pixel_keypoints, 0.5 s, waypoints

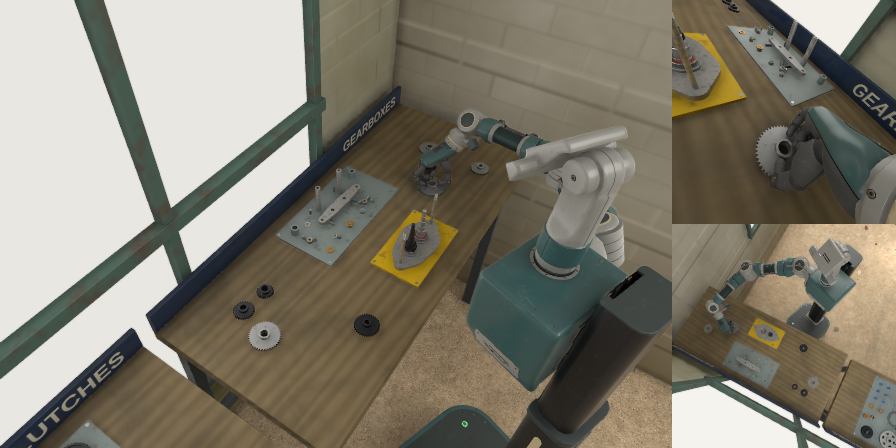R 289 -114 1594, 0 86 51, -100 0 0, 24, tips 16 20 107, 17 74 108, 7 43 74, -10 40 66, -22 39 59. Base. Camera 1091, 0 -68 -73

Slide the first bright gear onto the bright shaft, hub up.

R597388500599443500587443500t501505500i501494500m500500499r500500500l500500500 B500500500
